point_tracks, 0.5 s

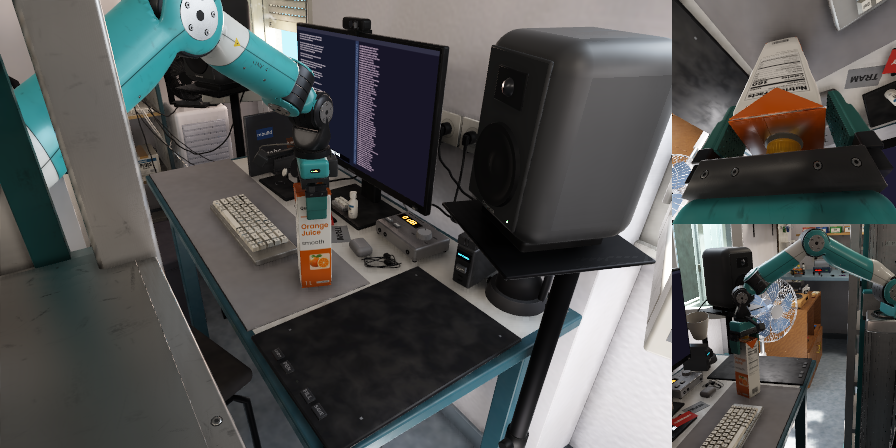R -46 -45 896, 1 87 49, -16 -48 86, 90. Camera 594, 0 -87 -49
0: (310.6, 144.2, 0.837)
1: (316.0, 213.1, 0.849)
2: (309.5, 189.5, 0.943)

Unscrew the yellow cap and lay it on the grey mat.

0: (310.4, 132.5, 0.826)
1: (315.8, 202.5, 0.838)
2: (309.2, 179.7, 0.932)
